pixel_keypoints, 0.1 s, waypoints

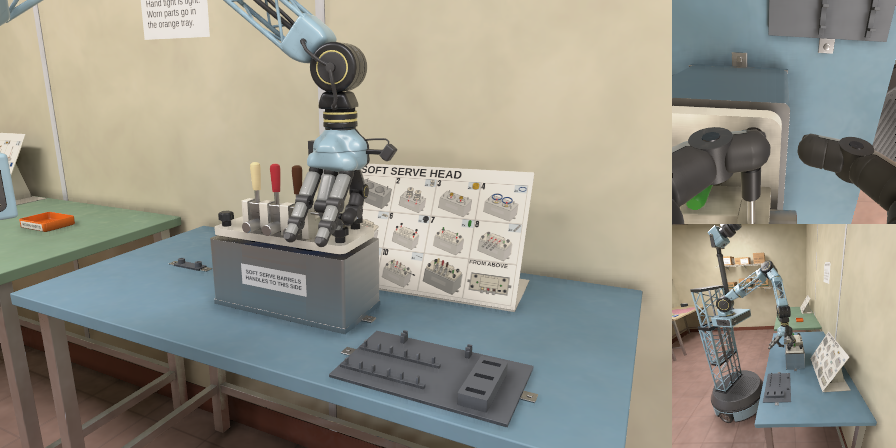R 12 2 1014, 2 96 27, -50 24 -83, 18, tips 0 -22 158, 30 123 158, 0 20 161, -30 123 159. Base. Camera 486, -3 -96 -26

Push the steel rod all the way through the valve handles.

R495402510501495509491502510t500499500i500502498m500500500r500501499 B500500500
